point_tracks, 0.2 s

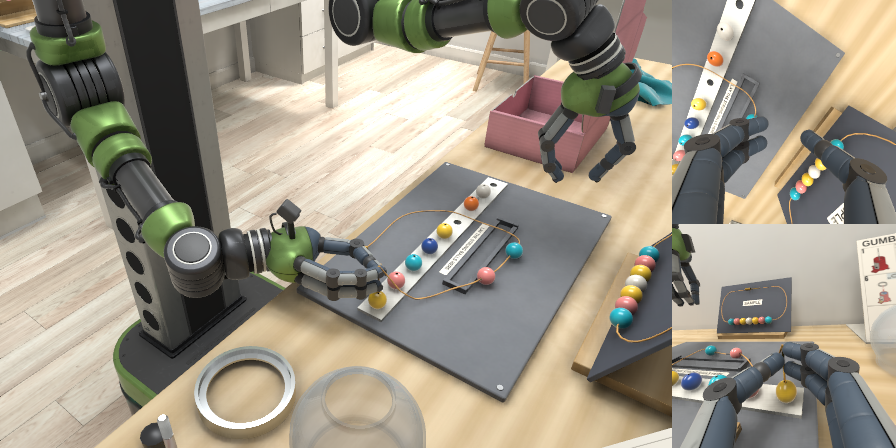R 47 65 703, 92 23 -33, -40 54 -74, 0, tips 0 -8 144, 12 7 146, -12 6 147. L 335 -76 760, 0 81 58, 98 11 -16, 34, tips 0 26 145, 12 -25 146, -12 -25 147. Base. Camera 523, 0 -81 -59
0: (288.6, 250.2, 0.742)
1: (374.1, 268.8, 0.710)
2: (368.6, 278.2, 0.696)
3: (0.000, -0.008, 0.144)
4: (0.012, 0.007, 0.146)
5: (-0.012, 0.006, 0.147)
10: (599.9, 85.5, 0.690)
11: (596.3, 170.0, 0.756)
12: (555.6, 166.3, 0.764)
13: (0.000, 0.026, 0.145)
14: (0.012, -0.025, 0.146)
15: (-0.012, -0.025, 0.147)
base: (0.000, 0.000, 0.000)

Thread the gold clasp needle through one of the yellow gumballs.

0: (288.7, 254.0, 0.746)
1: (373.7, 272.8, 0.714)
2: (368.2, 282.2, 0.699)
3: (0.000, -0.003, 0.142)
4: (0.012, 0.003, 0.144)
5: (-0.012, 0.001, 0.144)
10: (599.9, 85.4, 0.690)
11: (596.5, 169.9, 0.756)
12: (555.5, 166.2, 0.765)
14: (0.012, -0.025, 0.147)
